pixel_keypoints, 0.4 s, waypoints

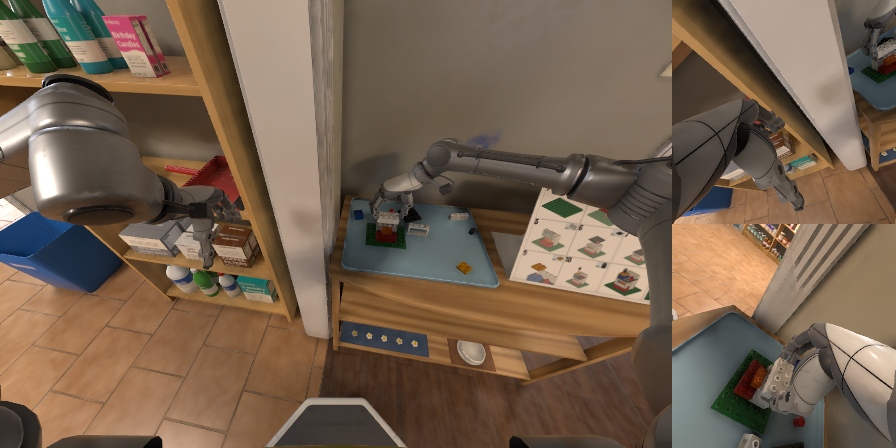R 167 -28 700, 0 70 71, -99 -10 10, 57, tips 13 15 134, 25 88 135, 7 88 135, -12 46 60. L -225 25 446, 0 70 71, 0 71 -70, 104, tips 9 10 133, 25 -112 135, 6 -113 135, -11 -113 131. Base. Camera 565, 0 -70 -71

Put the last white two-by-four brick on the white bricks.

R559440507561489506542485504t503545486i498476496m499477494r500500500 L361444500375556500397486500 B500500500
